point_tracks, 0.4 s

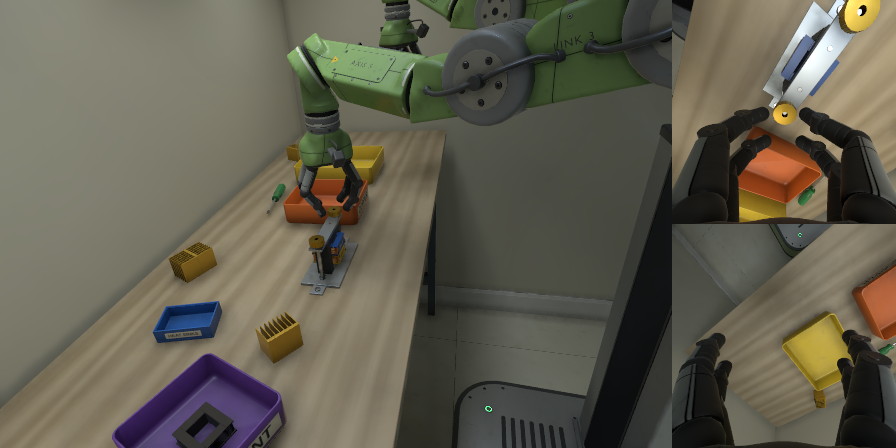R 161 -352 1019, 11 87 48, -77 38 -51, 126, tips 18 -74 147, 18 74 147, -18 74 147, -18 -74 147. L -9 -41 776, 9 83 54, -96 22 -18, 33, tips 19 24 147, 18 -25 146, -18 -23 146, -18 22 146. Base. Camera 435, -11 -87 -49
0: (397.0, 31.5, 0.961)
1: (418.1, 77.9, 1.056)
2: (377.9, 89.8, 0.982)
3: (0.018, -0.074, 0.147)
4: (0.018, 0.074, 0.147)
5: (-0.018, 0.074, 0.147)
6: (-0.018, -0.074, 0.147)
10: (324.0, 143.2, 0.711)
11: (317.4, 204.8, 0.771)
12: (343.6, 199.0, 0.781)
13: (0.019, 0.024, 0.147)
14: (0.018, -0.025, 0.146)
15: (-0.018, -0.023, 0.146)
16: (-0.018, 0.022, 0.146)
base: (0.000, 0.000, 0.000)

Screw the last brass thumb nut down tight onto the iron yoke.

0: (396.9, 31.5, 0.961)
1: (418.1, 78.0, 1.055)
2: (377.9, 89.8, 0.981)
10: (320.5, 144.6, 0.707)
11: (319.2, 211.5, 0.747)
12: (329.4, 199.0, 0.788)
14: (0.018, -0.024, 0.146)
15: (-0.018, -0.023, 0.147)
16: (-0.018, 0.024, 0.147)
